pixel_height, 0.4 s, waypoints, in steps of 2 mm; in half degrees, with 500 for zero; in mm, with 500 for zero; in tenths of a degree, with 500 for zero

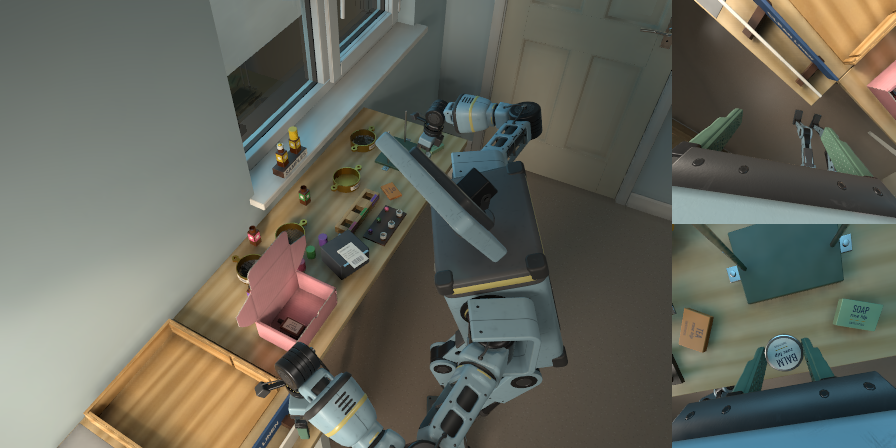R 250 1433 1610, -15 98 10, 52 0 85, 48. L -137 1248 551, 0 100 0, 6 0 100, 110. Base. Camera 2362, -4 75 67, 100 6 0

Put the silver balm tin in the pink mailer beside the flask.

R413159482499497496490 L306408557 B500500500
